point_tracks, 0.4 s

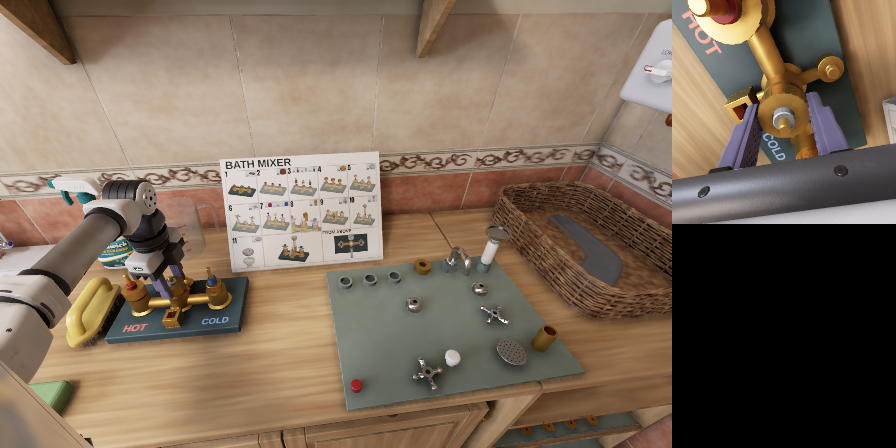R -359 133 649, 0 80 61, 9 -60 79, 41. Base. Head 28 37. Camera 1473, 0 -80 -61
0: (151.8, 242.4, 0.577)
1: (164.6, 294.5, 0.625)
2: (179.4, 273.2, 0.674)
base: (0.000, 0.000, 0.000)
head: (0.487, 0.651)

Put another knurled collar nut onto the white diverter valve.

0: (151.1, 242.0, 0.576)
1: (158.9, 288.4, 0.637)
2: (184.0, 278.2, 0.660)
